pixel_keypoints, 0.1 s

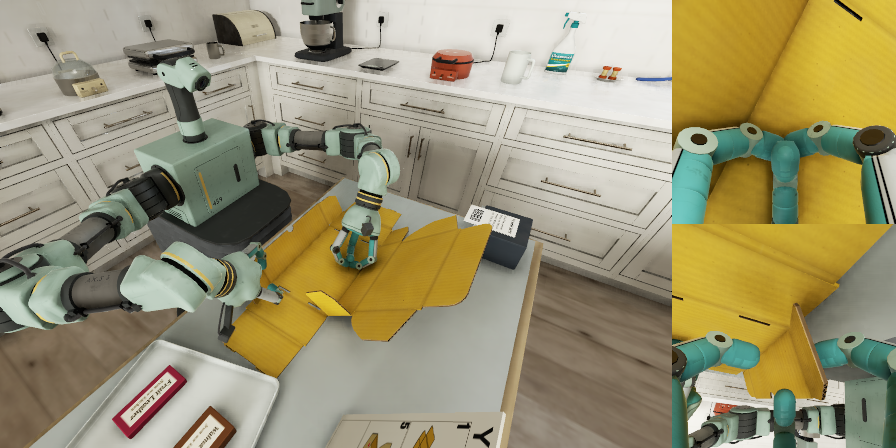R -152 116 629, 21 19 96, -82 -50 28, 41, tips 0 -28 133, 26 15 133, -24 14 133. L 28 101 718, -28 94 18, -82 -14 -56, 0, tips 0 8 131, 5 -4 130, 6 4 118. Base. Camera 555, -1 -76 -64

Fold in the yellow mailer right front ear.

R410574491445583503422568490i499499499m500500500 L525499509506568507514569513t500497498i497500500m491494511 B500500500
